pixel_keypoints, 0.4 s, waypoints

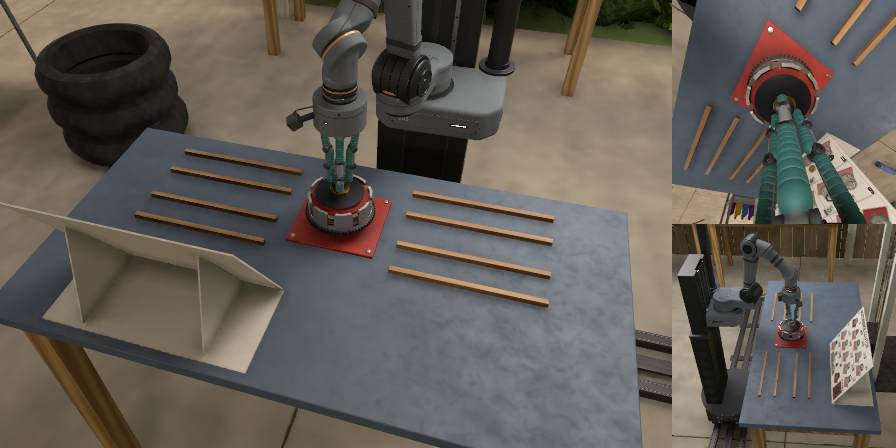R 8 -92 1188, 0 71 70, 86 36 -37, 26. Base. Camera 893, -2 -71 -70

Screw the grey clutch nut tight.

R503360500495427499510436501 B500501500
